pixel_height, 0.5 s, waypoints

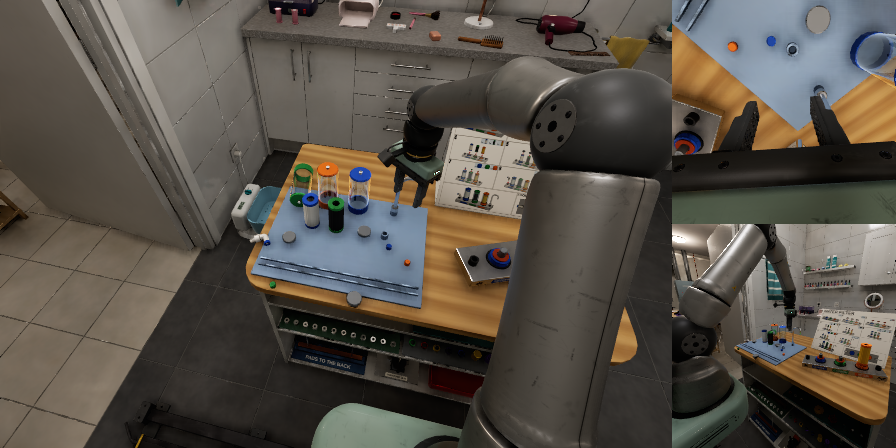R 169 551 551, -1 100 -1, -61 0 79, 52. Base. Camera 713, 0 77 64, 100 0 0

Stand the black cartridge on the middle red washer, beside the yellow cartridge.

R340193139501500500500 B500500500
